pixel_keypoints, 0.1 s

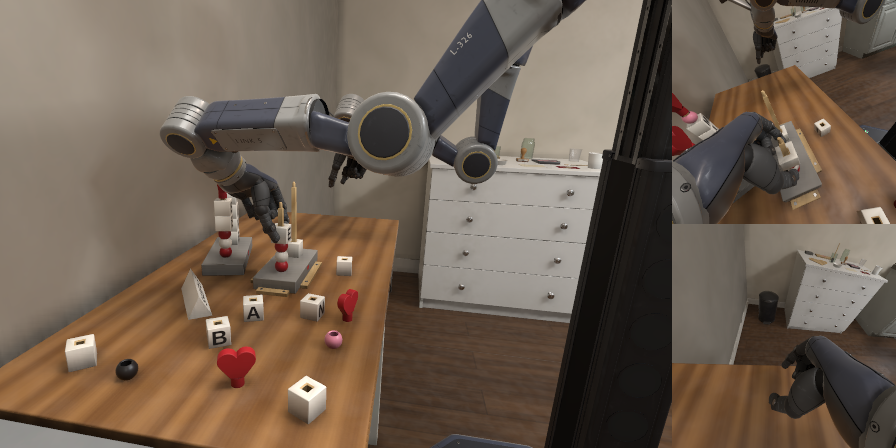R 6 -119 1122, -37 81 46, 54 -22 81, 27, tips 15 17 124, 15 76 126, 6 43 74, -10 40 66, -21 39 60. L -102 10 736, 36 91 21, -19 29 -94, 27, tips 15 -17 124, 15 -76 125, 6 -43 74, -10 -41 65, -21 -39 60. Base. Camera 321, 2 -96 -28

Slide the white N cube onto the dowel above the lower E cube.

R518377500t500500500m500500500r500500500l500500500 L416411499437510495446497502t500500500i500500500m499500499r500500500l500500500 B500500500
